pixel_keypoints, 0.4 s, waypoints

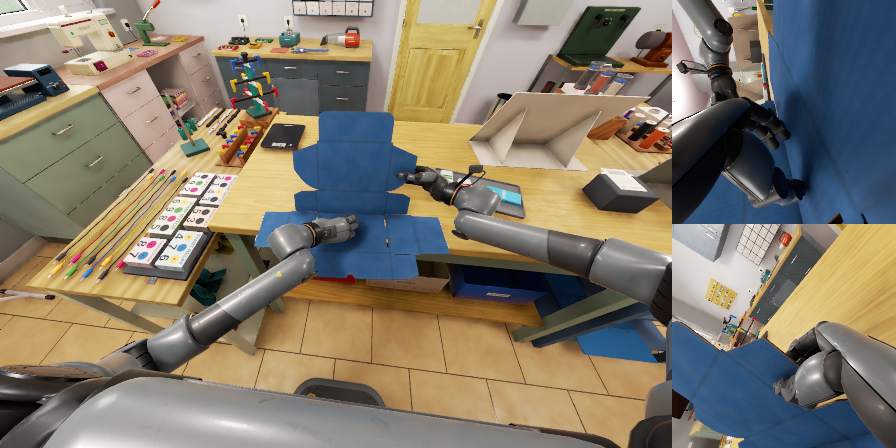R 193 -147 666, -99 -12 11, 16 -56 81, 0, tips 17 45 122, 25 61 123, 6 60 124, -14 61 120. L 9 8 697, 8 -23 97, -99 6 10, 52, tips 17 -14 123, 27 -84 125, 6 -81 125, -16 -81 121. Base. Head 7 50. Camera 561, 0 -64 -77

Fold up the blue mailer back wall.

R606430500565426502564422502t502506498i500498499m500497499r500501501 L499520520492506517512505518t508499500i500502499m500500500r500500500 B500500500
